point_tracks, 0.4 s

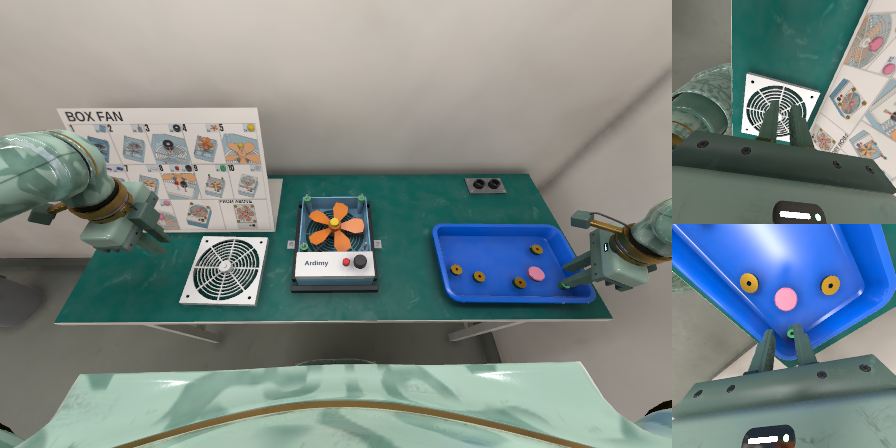R 505 108 513, 0 53 85, 46 -75 47, 26. L -347 39 472, 1 54 84, -1 -84 54, 16. Base. Camera 563, 0 -53 -85
0: (628.9, 248.6, 0.412)
1: (570.7, 282.7, 0.503)
2: (570.7, 264.5, 0.524)
10: (110.7, 206.4, 0.371)
11: (162.6, 234.7, 0.482)
12: (155.6, 250.7, 0.463)
base: (0.000, 0.000, 0.000)

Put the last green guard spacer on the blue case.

0: (634.6, 254.2, 0.425)
1: (577.8, 286.8, 0.515)
2: (576.2, 268.4, 0.538)
10: (110.8, 206.3, 0.371)
11: (162.6, 234.7, 0.482)
12: (155.6, 250.7, 0.463)
